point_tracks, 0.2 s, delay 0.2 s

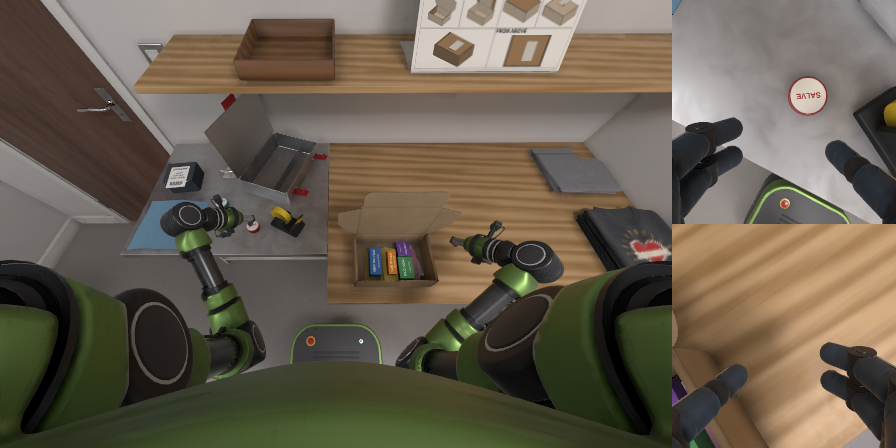R 422 81 720, 21 13 97, 87 43 -25, 53, tips 0 -35 145, 12 35 146, -12 35 147. L -341 11 783, -13 20 97, 92 -35 19, 61, tips 0 40 145, 12 -39 147, -12 -38 147. Base. Head 0 60. Camera 802, 0 -50 -87
0: (481.9, 247.3, 0.604)
1: (454.8, 243.1, 0.729)
2: (477.7, 253.6, 0.711)
3: (0.000, -0.035, 0.145)
4: (0.012, 0.035, 0.146)
5: (-0.012, 0.035, 0.147)
10: (225.6, 218.6, 0.666)
11: (249.0, 222.2, 0.791)
12: (225.7, 230.4, 0.775)
13: (0.000, 0.040, 0.145)
14: (0.012, -0.039, 0.147)
15: (-0.012, -0.038, 0.147)
base: (0.000, 0.000, 0.000)
head: (0.001, 1.048)

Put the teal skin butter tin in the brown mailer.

0: (482.0, 247.3, 0.604)
1: (454.6, 243.0, 0.729)
2: (477.8, 253.6, 0.711)
10: (209.3, 203.0, 0.708)
11: (233.6, 208.8, 0.833)
12: (211.0, 217.0, 0.815)
14: (0.012, -0.040, 0.147)
15: (-0.012, -0.039, 0.147)
head: (-0.001, 1.048)
